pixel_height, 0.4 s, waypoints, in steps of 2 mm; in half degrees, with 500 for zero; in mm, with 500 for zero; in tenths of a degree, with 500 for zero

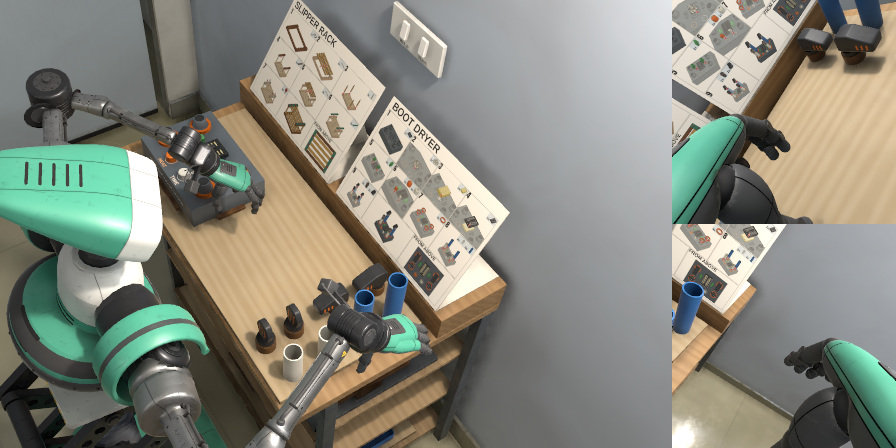R 159 1273 737, 0 100 0, 84 0 54, 96, tips 15 -12 123, 21 106 124, 4 106 125, -13 107 122, -28 104 102. L -163 1452 1224, 0 100 0, -100 0 -5, 68, tips 15 -5 124, 24 -88 125, 6 -88 125, -10 -40 66, -22 -40 59. Base. Camera 2378, 4 77 63, 100 -5 0

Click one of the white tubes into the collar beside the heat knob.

R387352552500500500500 L264250463500500499499t500500500i500500500m500499500r500500499l501501501 B500500500
